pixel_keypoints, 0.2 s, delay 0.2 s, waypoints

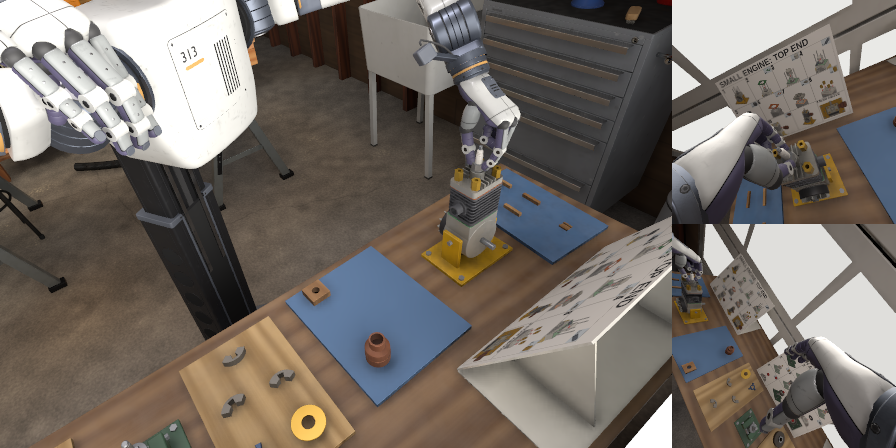R -221 -96 402, 11 74 66, 91 20 -37, 96, tips 15 -12 123, 21 106 124, 4 106 125, -13 107 122, -28 104 102. L 246 -108 742, -4 83 55, -70 -42 57, 4, tips 15 -33 123, 16 -60 124, 6 -44 64, -10 -42 57, -22 -42 52. Base. Camera 668, -10 -74 -67

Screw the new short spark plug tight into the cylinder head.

R189137501 L659303500636403500645409503t504468484i507532483m500500499r500500499l501500500 B500500500
